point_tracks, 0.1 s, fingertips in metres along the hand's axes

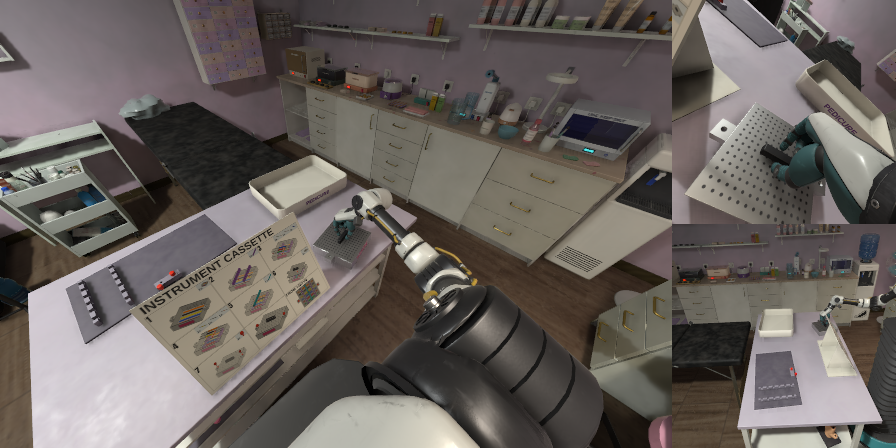R 27 42 869, -5 76 65, -86 -36 36, 11, tips 15 28 125, 15 65 125, 7 43 70, -10 40 64, -21 39 58. Base. Head -40 45. Camera 713, 0 -70 -71
0: (344.3, 209.1, 0.790)
1: (345.6, 235.3, 0.863)
2: (338.6, 232.3, 0.874)
3 thumb: (0.015, 0.028, 0.125)
4 index: (0.015, 0.065, 0.125)
5 middle: (0.007, 0.043, 0.070)
6 ring: (-0.010, 0.040, 0.064)
7 little: (-0.021, 0.039, 0.058)
base: (0.000, 0.000, 0.000)
head: (-0.700, 0.787)

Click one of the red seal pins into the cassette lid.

0: (344.6, 204.7, 0.775)
1: (345.9, 231.7, 0.848)
2: (338.7, 228.7, 0.859)
5 middle: (0.007, 0.043, 0.072)
6 ring: (-0.010, 0.040, 0.066)
7 little: (-0.021, 0.039, 0.059)
